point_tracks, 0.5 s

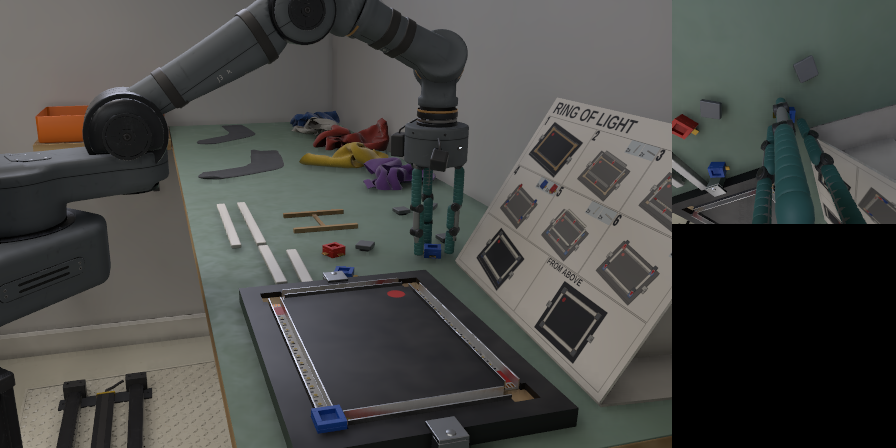R 160 31 1097, 0 95 30, 79 -19 58, 44. Base. Camera 381, 0 -95 -30
0: (433.9, 171.6, 1.061)
1: (417.1, 245.8, 1.079)
2: (444.1, 238.0, 1.116)
base: (0.000, 0.000, 0.000)

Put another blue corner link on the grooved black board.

0: (434.0, 171.5, 1.061)
1: (421.8, 244.3, 1.085)
2: (440.0, 239.1, 1.110)
